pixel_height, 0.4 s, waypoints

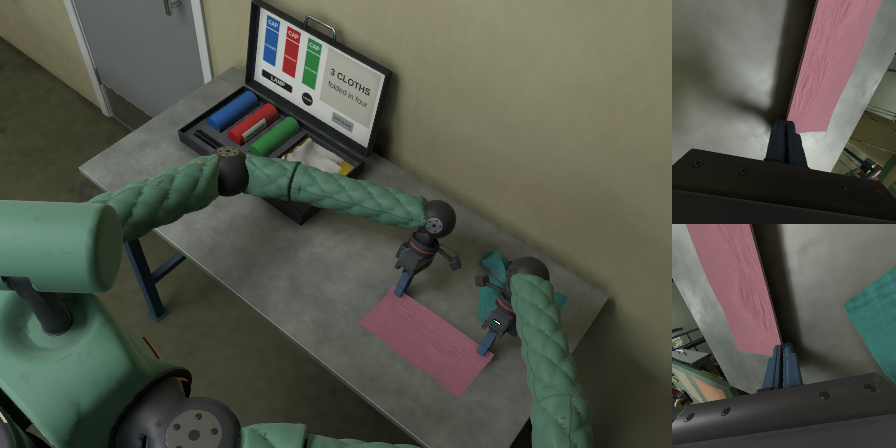R 379 1295 649, -32 87 -38, 56 50 67, 2. L 199 1294 799, -32 87 -38, -55 -50 -67, 2. Base. Camera 1317, 3 79 61, 100 -3 0

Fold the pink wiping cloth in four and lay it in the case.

R483348022500500500528 L399290023500500500528 B500500500
